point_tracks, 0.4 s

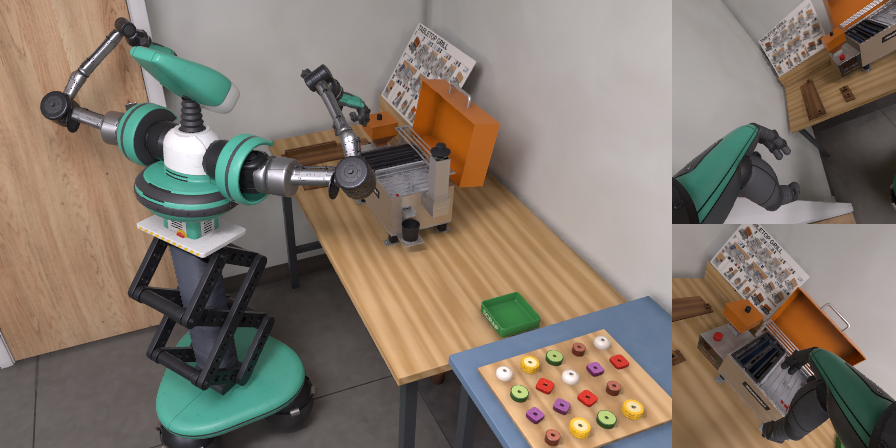R 43 -298 1964, 7 80 59, 83 -38 41, 80, tips 15 0 124, 24 95 126, 6 94 126, -10 40 66, -21 40 59. L -568 -497 2190, 4 81 58, -82 36 -45, 41, tips 15 -19 124, 24 -74 126, 7 -75 125, -10 -40 66, -22 -39 60. Base. Camera 1265, -4 -81 -58
0: (346.7, 89.2, 1.893)
1: (335.7, 130.7, 1.943)
2: (362.4, 120.3, 1.984)
3: (0.015, 0.000, 0.124)
4: (0.024, 0.095, 0.126)
5: (0.006, 0.094, 0.126)
6: (-0.010, 0.040, 0.066)
7: (-0.021, 0.040, 0.059)
10: (161.6, 43.0, 2.120)
11: (160.1, 79.6, 2.176)
12: (176.6, 75.1, 2.203)
13: (0.015, -0.019, 0.124)
14: (0.024, -0.074, 0.126)
15: (0.007, -0.075, 0.125)
16: (-0.010, -0.040, 0.066)
17: (-0.022, -0.039, 0.060)
base: (0.000, 0.000, 0.000)

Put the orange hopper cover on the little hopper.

0: (340.2, 99.2, 1.835)
1: (329.6, 142.3, 1.882)
2: (355.3, 130.5, 1.930)
5: (0.006, 0.093, 0.126)
10: (161.5, 43.0, 2.120)
11: (160.0, 79.6, 2.176)
12: (176.6, 75.0, 2.203)
14: (0.024, -0.075, 0.126)
16: (-0.010, -0.040, 0.065)
17: (-0.021, -0.039, 0.059)
